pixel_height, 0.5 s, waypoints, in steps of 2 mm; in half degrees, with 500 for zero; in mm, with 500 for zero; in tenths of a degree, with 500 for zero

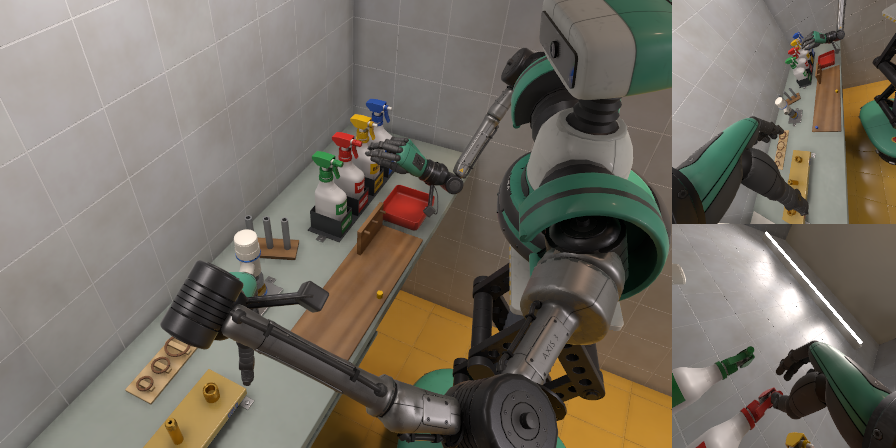R 87 781 1130, -89 8 44, -27 -88 -38, 26, tips 15 27 125, 24 67 126, 6 67 126, -10 40 65, -21 39 59. L -125 564 404, 0 100 0, 11 0 -99, 96, tips 15 12 123, 21 -106 124, 4 -106 125, -13 -107 122, -28 -104 102. Base. Camera 1823, -1 67 74, 100 2 0

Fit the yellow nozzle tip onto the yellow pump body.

R371200497453508454501t500500500i500500500m500500500r500500501l501499500 L247335630 B500500500
